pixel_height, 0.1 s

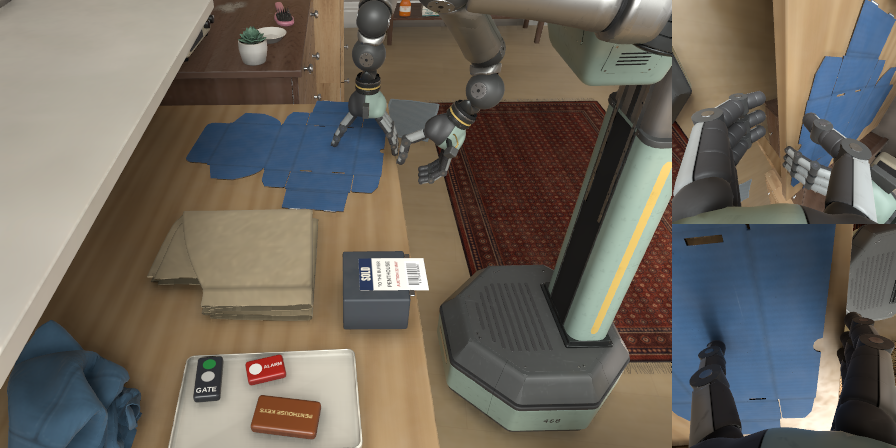R 66 706 1177, -1 100 0, 99 1 -12, 126, tips 0 -80 143, 23 74 146, 0 74 147, -23 74 147. L 169 683 1036, -55 83 7, -82 -56 9, 43, tips 0 31 145, 23 -29 147, 0 -29 147, -23 -29 147. Base. Camera 721, -1 64 77, 100 1 0

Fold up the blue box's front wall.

R375145009500500500498t500506503i500499500m500500500r500500500 L413166035500500500499t500499500i500500500m500500500r500500500 B500500500
